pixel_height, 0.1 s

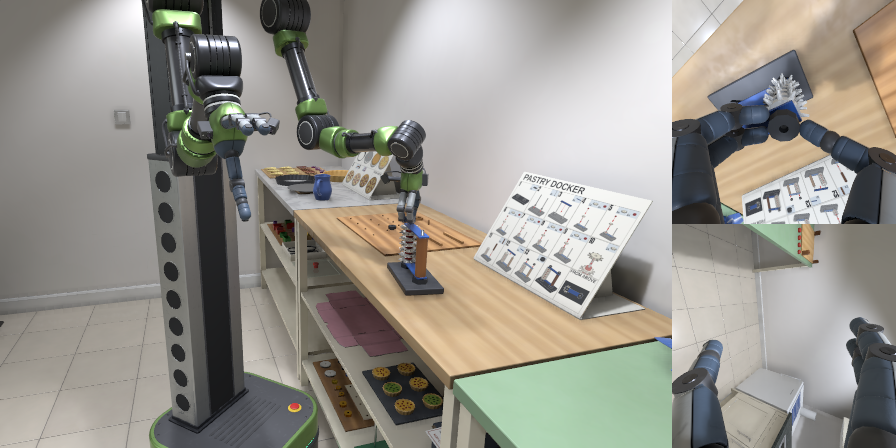R -124 108 674, 40 45 -79, 21 -89 -40, 126, tips 0 -75 146, 12 74 147, -12 74 147. L 205 330 1240, 0 100 0, 41 0 91, 27, tips 0 23 129, 12 -22 131, -12 -22 131. Base. Camera 482, 0 26 96, 100 -1 0

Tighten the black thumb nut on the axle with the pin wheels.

R248171375i500500500m500500500 L409220153500500500499t500499500i500500500m500500500
